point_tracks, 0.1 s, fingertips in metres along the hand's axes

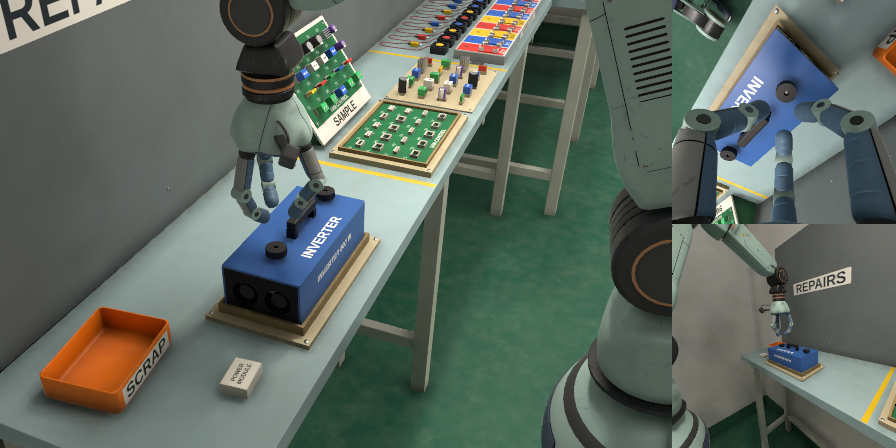R -75 -22 879, 0 84 55, -97 -12 19, 27, tips 0 -24 145, 17 10 145, -17 10 145. Base. Camera 613, 0 -84 -54
0: (269.3, 116.8, 0.813)
1: (292.5, 207.8, 0.874)
2: (256.5, 203.4, 0.883)
3 thumb: (0.000, -0.024, 0.145)
4 index: (0.017, 0.010, 0.145)
5 middle: (-0.017, 0.010, 0.145)
base: (0.000, 0.000, 0.000)

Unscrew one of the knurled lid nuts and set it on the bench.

0: (269.1, 131.0, 0.820)
1: (296.4, 220.8, 0.881)
2: (252.4, 215.3, 0.891)
3 thumb: (0.000, -0.027, 0.147)
4 index: (0.023, 0.013, 0.146)
5 middle: (-0.023, 0.013, 0.146)
